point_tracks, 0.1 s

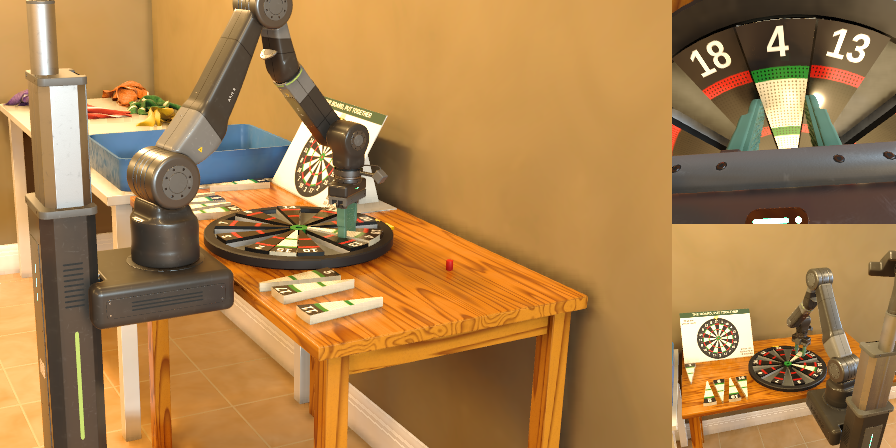R 26 14 2318, -2 96 28, -44 24 -86, 40. Base. Camera 700, 2 -96 -28
0: (346.9, 180.2, 2.285)
1: (351.1, 226.0, 2.344)
2: (340.3, 232.1, 2.292)
base: (0.000, 0.000, 0.000)

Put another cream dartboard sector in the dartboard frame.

0: (346.8, 180.1, 2.284)
1: (352.4, 225.1, 2.350)
2: (338.9, 232.8, 2.285)
